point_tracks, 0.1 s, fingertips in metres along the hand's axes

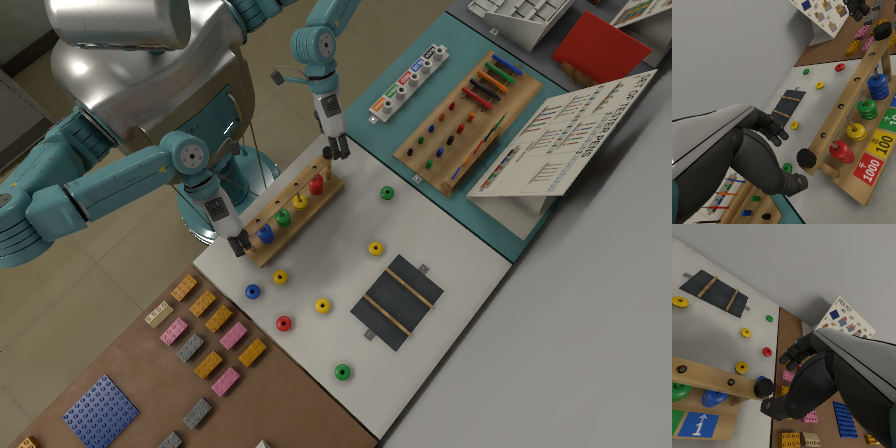R -211 16 884, -1 30 95, 43 86 -27, 58, tips 15 11 124, 21 83 125, 4 83 125. L -13 -191 951, 0 31 95, -43 -86 28, 58, tips 15 -10 124, 21 -84 125, 4 -83 125. Base. Camera 1882, 1 -31 -95
0: (222.9, 212.2, 0.769)
1: (230.6, 214.8, 0.894)
2: (243.7, 246.1, 0.873)
3 thumb: (0.015, 0.011, 0.124)
4 index: (0.021, 0.083, 0.125)
5 middle: (0.004, 0.083, 0.125)
10: (329.0, 111.4, 0.837)
11: (322.4, 127.4, 0.962)
12: (336.9, 154.4, 0.940)
13 thumb: (0.015, -0.010, 0.124)
14 index: (0.021, -0.084, 0.125)
15 middle: (0.004, -0.083, 0.125)
base: (0.000, 0.000, 0.000)

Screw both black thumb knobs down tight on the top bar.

0: (207.1, 216.5, 0.731)
1: (217.2, 218.2, 0.856)
2: (230.9, 251.7, 0.835)
3 thumb: (0.015, 0.010, 0.124)
4 index: (0.021, 0.084, 0.125)
5 middle: (0.004, 0.084, 0.125)
10: (338.6, 93.4, 0.810)
11: (330.4, 112.0, 0.936)
12: (345.7, 139.9, 0.914)
15 middle: (0.004, -0.084, 0.125)
